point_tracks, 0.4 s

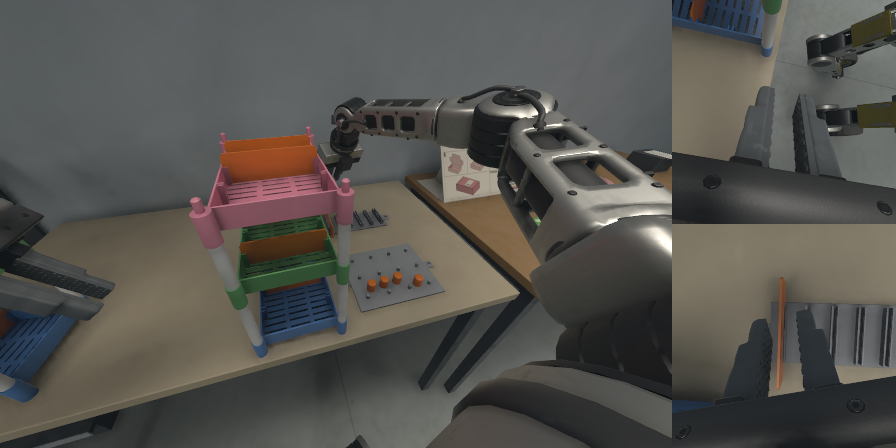R -12 -140 667, -22 45 86, 88 -29 38, 20. L -260 78 236, 55 55 62, 27 59 -76, 16. Base. Head -30 37. Camera 471, 0 -80 -61
0: (340.9, 145.6, 0.563)
1: (325.1, 177.3, 0.660)
2: (337.0, 174.5, 0.675)
10: (-117.0, 238.9, 0.161)
11: (78.7, 312.0, 0.223)
12: (97.8, 283.5, 0.250)
base: (0.000, 0.000, 0.000)
head: (-0.527, 0.650)

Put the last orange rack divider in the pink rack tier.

0: (330.6, 174.5, 0.604)
1: (320.0, 199.0, 0.706)
2: (332.3, 197.2, 0.715)
10: (-117.0, 239.0, 0.162)
11: (78.6, 312.0, 0.223)
12: (97.8, 283.5, 0.250)
